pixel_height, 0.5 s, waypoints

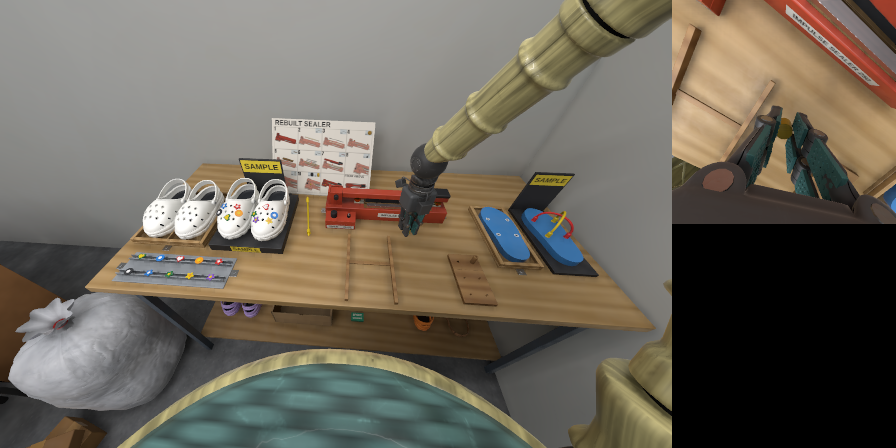R 230 512 497, 1 100 0, 97 -1 24, 17. Base. Camera 609, 0 71 70, 100 0 0

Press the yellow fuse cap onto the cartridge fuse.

R361207106500528501483 B500500500
